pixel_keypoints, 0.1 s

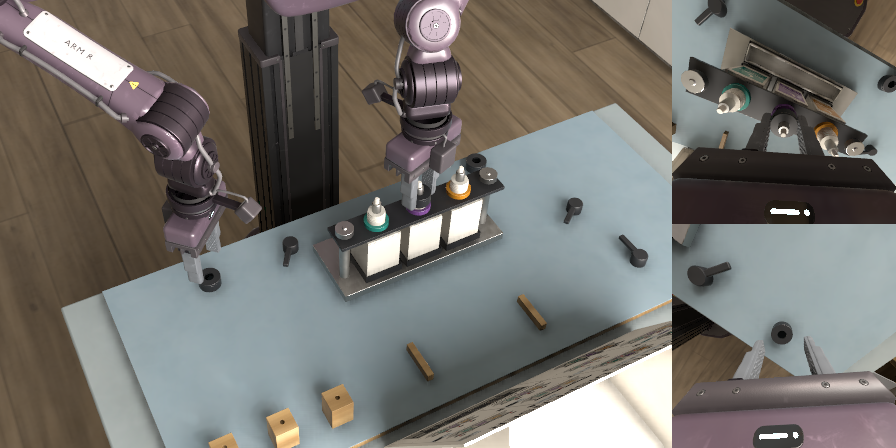R -194 52 1311, 0 67 74, -32 71 -63, 52. L 121 -46 1295, 0 67 74, 69 -54 48, 33. Base. Camera 1933, -1 -67 -74

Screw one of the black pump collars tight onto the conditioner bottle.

R359468500 L586359500597436501564467499 B500500500
